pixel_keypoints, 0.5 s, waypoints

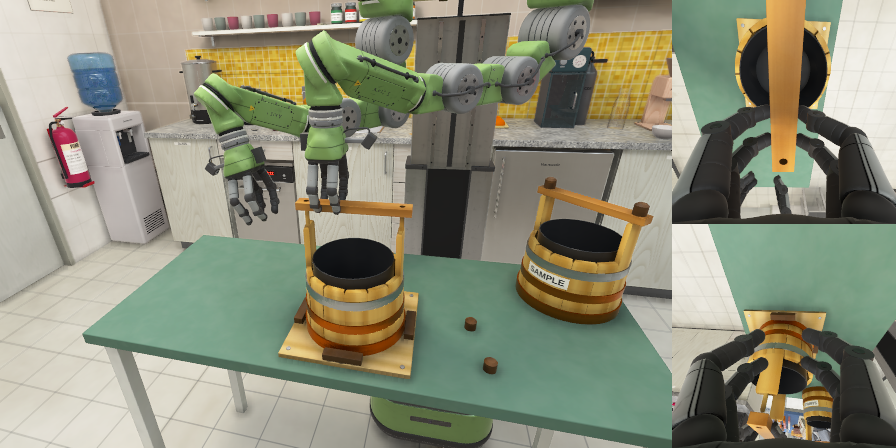R -164 -24 829, 30 93 22, 26 -30 92, 40, tips 19 -28 146, 18 28 147, -18 28 146, -18 -28 146. L -12 -41 736, 4 91 42, -24 41 -88, 23, tips 18 19 146, 18 -20 146, -18 -20 146, -18 20 146. Base. Camera 1370, -4 -90 -43

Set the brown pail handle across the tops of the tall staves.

R405403499419487503430477496t500501500i500500500m500500500r500500500 L490380504491476512495468495t500482493i500526489m500525489r500476490 B500500500
